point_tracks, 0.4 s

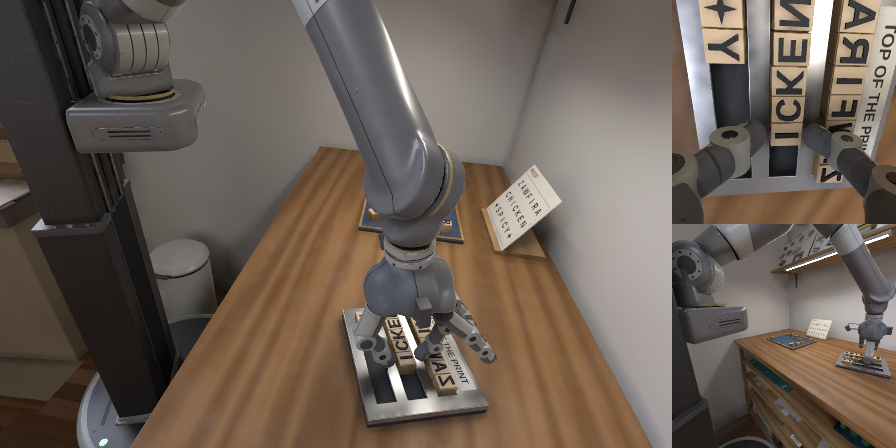R 101 186 536, 7 84 54, 99 -14 8, 28, tips 0 -26 176, 30 110 168, 0 25 179, -30 111 168. Base. Camera 484, 5 -85 -53
0: (406.5, 289.1, 0.472)
1: (388.0, 352.9, 0.534)
2: (419.8, 347.5, 0.538)
3: (0.000, -0.026, 0.176)
4: (0.030, 0.110, 0.168)
5: (0.000, 0.025, 0.179)
6: (-0.030, 0.111, 0.168)
base: (0.000, 0.000, 0.000)

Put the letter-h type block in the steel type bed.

0: (407.0, 287.3, 0.470)
1: (388.1, 351.6, 0.532)
2: (420.4, 346.1, 0.536)
4: (0.030, 0.122, 0.159)
5: (0.000, 0.025, 0.178)
6: (-0.030, 0.122, 0.159)
